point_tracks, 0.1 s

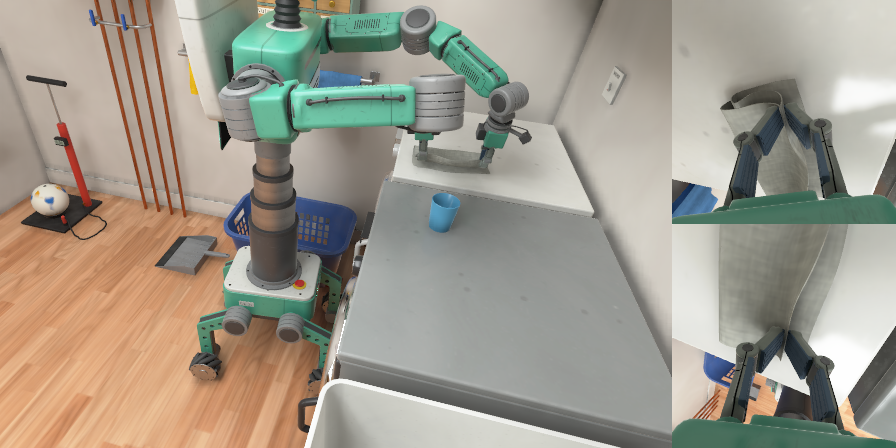R 258 -205 1257, 11 64 76, -14 77 -63, 4. L 434 -182 1247, -3 63 78, -14 77 -63, 4. Base. Camera 1455, 7 -80 -60
0: (423.8, 121.0, 1.166)
1: (421.7, 151.6, 1.265)
2: (421.7, 156.9, 1.250)
10: (495.2, 128.6, 1.153)
11: (482.4, 163.9, 1.239)
12: (481.8, 158.5, 1.254)
base: (0.000, 0.000, 0.000)

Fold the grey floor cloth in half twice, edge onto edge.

0: (423.2, 123.2, 1.167)
1: (421.4, 153.4, 1.266)
2: (421.3, 158.0, 1.254)
10: (494.3, 131.4, 1.157)
11: (481.7, 166.0, 1.244)
12: (481.1, 160.6, 1.258)
